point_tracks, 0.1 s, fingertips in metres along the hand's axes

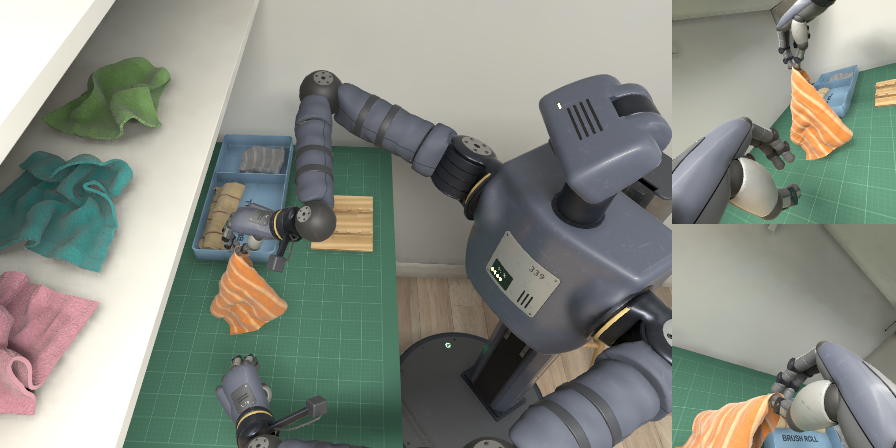R -202 49 979, -37 51 78, -84 -54 -5, 0, tips 17 42 123, 23 56 125, 7 54 125, -10 43 56, -22 42 51. L -147 288 891, 0 21 98, 56 81 -17, 24, tips 14 -27 124, 24 -66 125, 7 -66 125, -10 -40 66, -22 -40 59. Base. Camera 1840, 0 -63 -78
0: (250.5, 216.4, 0.886)
1: (240.8, 249.2, 0.980)
2: (232.6, 244.0, 0.979)
3 thumb: (0.017, 0.042, 0.123)
4 index: (0.023, 0.056, 0.125)
5 middle: (0.007, 0.054, 0.125)
6 ring: (-0.010, 0.043, 0.056)
7 little: (-0.022, 0.042, 0.051)
10: (244.4, 385.2, 0.774)
11: (262.8, 387.3, 0.887)
12: (250.2, 366.9, 0.895)
13 thumb: (0.014, -0.027, 0.124)
14 index: (0.024, -0.066, 0.125)
15 middle: (0.007, -0.066, 0.125)
16 ring: (-0.010, -0.040, 0.066)
17 little: (-0.022, -0.040, 0.059)
base: (0.000, 0.000, 0.000)

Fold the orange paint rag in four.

0: (250.5, 216.4, 0.886)
1: (240.9, 249.2, 0.980)
2: (232.5, 244.0, 0.979)
3 thumb: (0.016, 0.050, 0.120)
4 index: (0.022, 0.051, 0.123)
5 middle: (0.006, 0.049, 0.123)
7 little: (-0.021, 0.042, 0.051)
10: (244.4, 385.1, 0.774)
11: (262.8, 387.3, 0.887)
12: (250.2, 366.8, 0.895)
13 thumb: (0.015, -0.028, 0.124)
14 index: (0.024, -0.067, 0.125)
17 little: (-0.021, -0.040, 0.058)
